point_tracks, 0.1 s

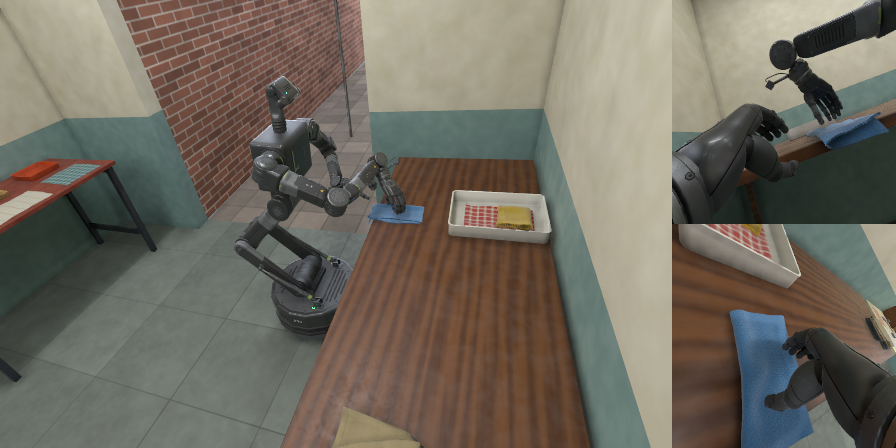R 274 -82 1677, 9 83 56, 54 43 -72, 79, tips 15 0 124, 21 94 126, 4 94 125, -13 94 122, -28 96 107. L 172 -159 1844, 70 64 -32, -33 68 66, 48, tips 15 -15 124, 21 -78 125, 4 -79 125, -12 -79 122, -27 -81 109. Base. Camera 986, -13 -80 -58
0: (394.2, 182.2, 1.611)
1: (387.3, 201.2, 1.713)
2: (401.5, 209.6, 1.641)
3: (0.015, 0.000, 0.124)
4: (0.021, 0.094, 0.126)
5: (0.004, 0.094, 0.125)
6: (-0.013, 0.094, 0.122)
7: (-0.028, 0.096, 0.107)
10: (352.0, 177.5, 1.882)
11: (366.2, 196.6, 1.867)
12: (371.4, 186.8, 1.822)
13: (0.015, -0.015, 0.124)
14: (0.021, -0.078, 0.125)
15: (0.004, -0.079, 0.125)
16: (-0.012, -0.079, 0.122)
17: (-0.027, -0.081, 0.109)
base: (0.000, 0.000, 0.000)

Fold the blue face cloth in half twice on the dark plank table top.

0: (394.4, 182.5, 1.612)
1: (387.5, 201.4, 1.715)
2: (401.7, 209.8, 1.643)
6: (-0.013, 0.095, 0.122)
10: (352.0, 177.4, 1.882)
11: (366.2, 196.6, 1.867)
12: (371.4, 186.8, 1.822)
